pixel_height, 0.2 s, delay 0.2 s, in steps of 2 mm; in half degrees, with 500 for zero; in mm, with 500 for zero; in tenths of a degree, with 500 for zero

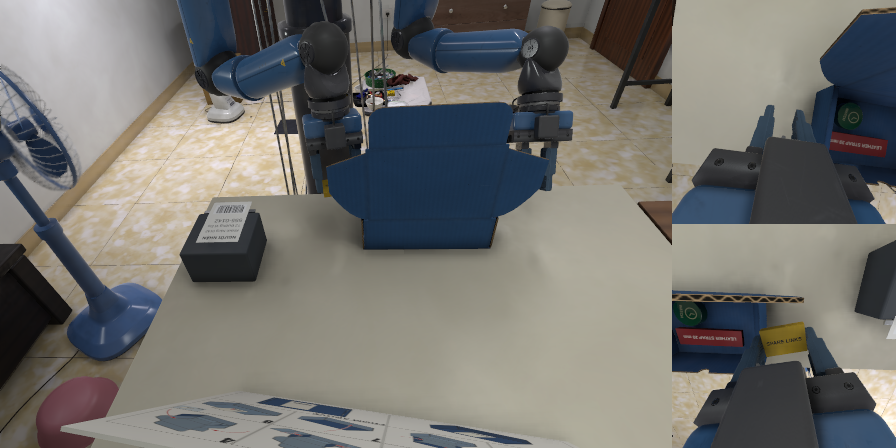R -30 404 584, 2 98 -17, -99 -1 -15, 58. L 319 426 567, -5 86 -51, -100 -1 7, 28. Base. Camera 1323, -5 65 75, 100 8 0

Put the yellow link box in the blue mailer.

R390184457500521500495 L533183449 B500500500
